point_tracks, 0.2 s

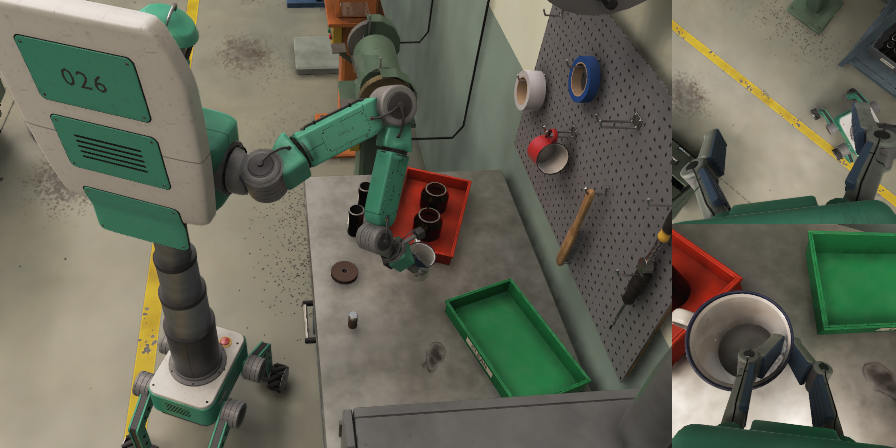R 239 124 1817, 65 40 65, 17 75 -64, 4. L -676 -410 2014, 24 39 89, 81 42 -40, 116. Base. Camera 1494, 2 -70 -71
0: (395.8, 251.6, 1.739)
1: (420.1, 264.4, 1.824)
2: (422.3, 271.2, 1.809)
10: (93.1, 66.1, 1.908)
11: (130.4, 97.3, 1.987)
12: (100.4, 82.3, 2.042)
base: (0.000, 0.000, 0.000)

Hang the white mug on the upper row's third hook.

0: (403.1, 241.4, 1.697)
1: (426.6, 254.2, 1.785)
2: (428.0, 260.5, 1.774)
10: (93.0, 66.1, 1.907)
11: (130.3, 97.3, 1.987)
12: (100.3, 82.3, 2.041)
